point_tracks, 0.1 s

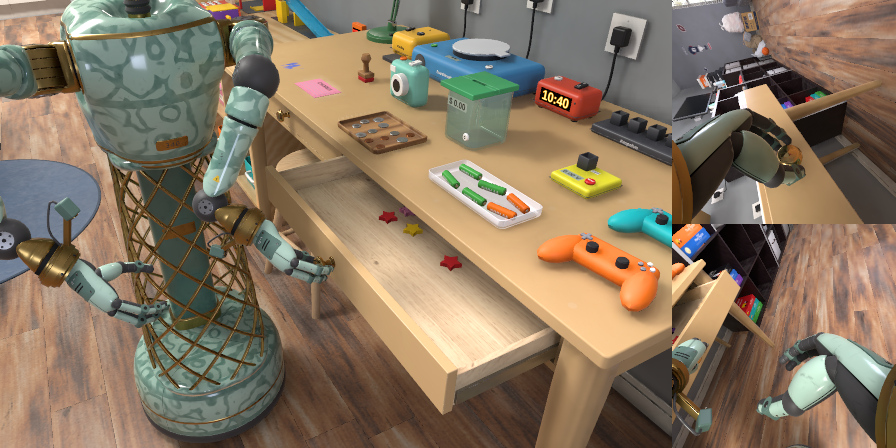R -275 96 810, 67 1 74, 40 83 -37, 52, tips 13 7 105, 18 72 105, 3 72 105. L -33 71 904, 75 26 62, -46 -48 75, 30, tips 13 -19 105, 18 -62 105, 1 -60 109. Camera 584, -2 -83 -55
0: (68.4, 293.9, 0.721)
1: (144.9, 266.2, 0.823)
2: (158.0, 308.3, 0.796)
3: (0.013, 0.007, 0.105)
4: (0.018, 0.072, 0.105)
5: (0.003, 0.072, 0.105)
10: (255.7, 249.5, 0.830)
11: (309.3, 257.9, 0.923)
12: (322.1, 273.9, 0.885)
13: (0.013, -0.019, 0.105)
14: (0.018, -0.062, 0.105)
15: (0.001, -0.060, 0.109)

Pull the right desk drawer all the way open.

0: (67.6, 294.5, 0.720)
1: (144.1, 266.4, 0.823)
2: (157.5, 309.0, 0.796)
5: (0.003, 0.071, 0.105)
10: (254.5, 249.3, 0.829)
11: (307.3, 256.4, 0.925)
12: (322.5, 275.7, 0.880)
13: (0.013, -0.012, 0.105)
14: (0.018, -0.070, 0.105)
15: (0.002, -0.068, 0.106)
